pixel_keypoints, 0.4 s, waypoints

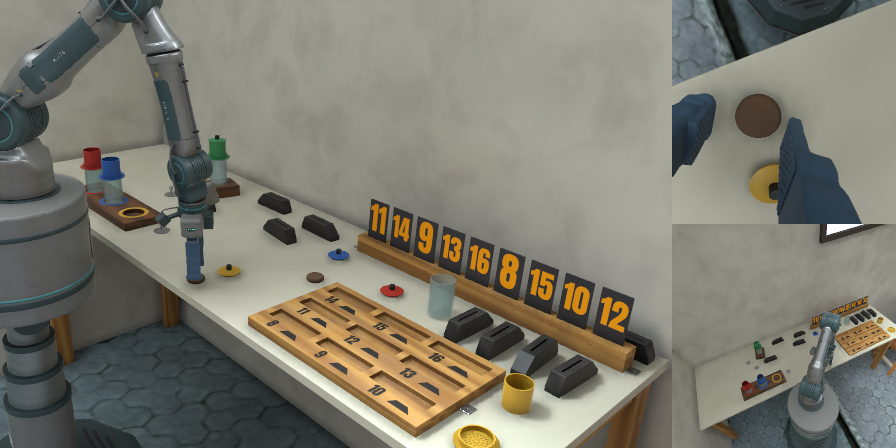R -334 92 1627, -4 87 49, -9 -50 86, 56. Base. Camera 740, 3 -93 -37

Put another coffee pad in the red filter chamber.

R358505507 B500500500
